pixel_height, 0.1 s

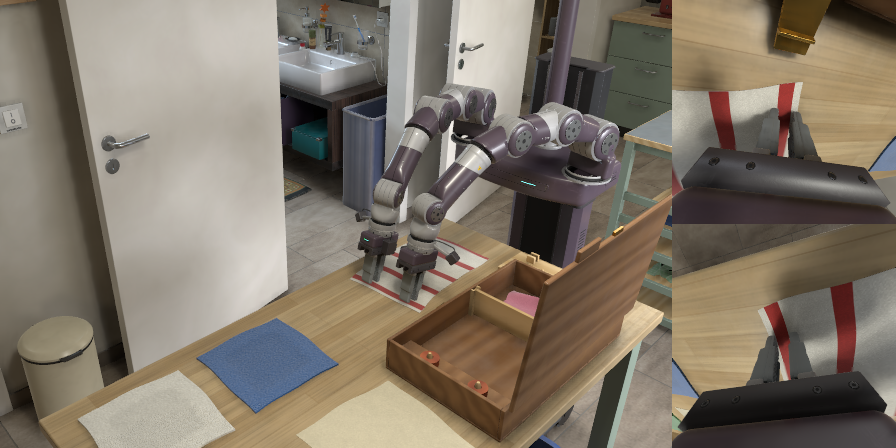R 90 935 1452, -17 97 -16, 70 24 67, 18. L 179 935 1368, -18 97 -17, -70 -24 -67, 18. Base. Camera 953, 0 47 88, 100 0 0

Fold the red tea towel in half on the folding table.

R367277019497500504500 L405295019497500504500 B500500500
